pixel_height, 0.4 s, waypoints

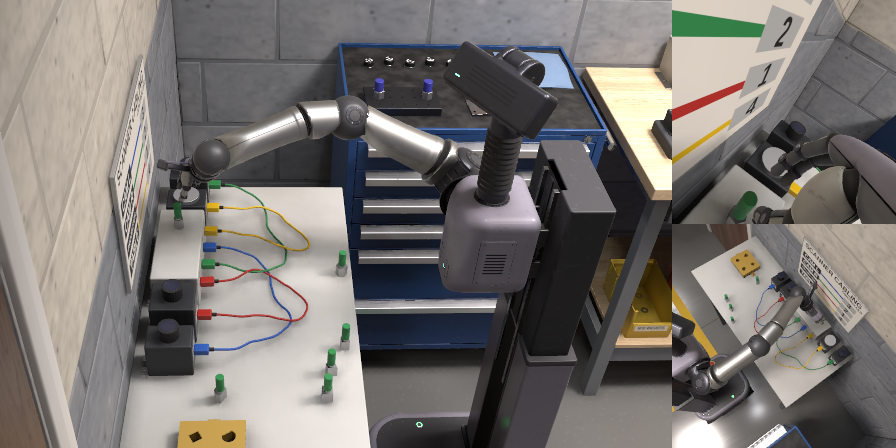R -275 1127 1436, -35 94 -2, -6 0 100, 29, tips 12 19 104, 20 60 105, 5 60 105, -8 33 55. Base. Camera 1311, 3 64 77, 100 -5 0

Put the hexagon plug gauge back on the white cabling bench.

R177207140500500500499t500500500i500500500m500499500r500500500 B500500500
